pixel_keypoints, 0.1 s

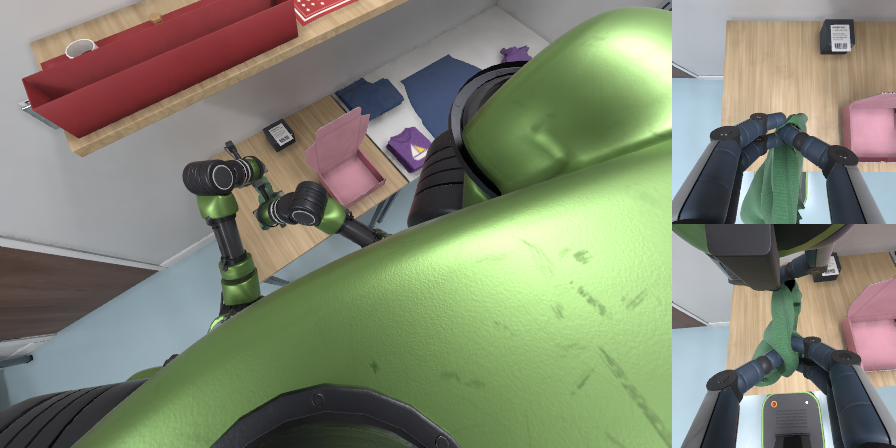R -200 -63 671, -37 -26 89, 82 -55 18, 0, tips 0 -6 141, 12 10 145, -12 8 145. L -261 -146 697, -26 -8 96, 86 -47 20, 0, tips 0 2 140, 12 -6 144, -12 -5 144. Base. Camera 1800, 0 -31 -95

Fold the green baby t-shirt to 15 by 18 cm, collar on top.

R438480500t500515492i500483492m500486494 L411420500t500488493i500513494m500511495 B500500500
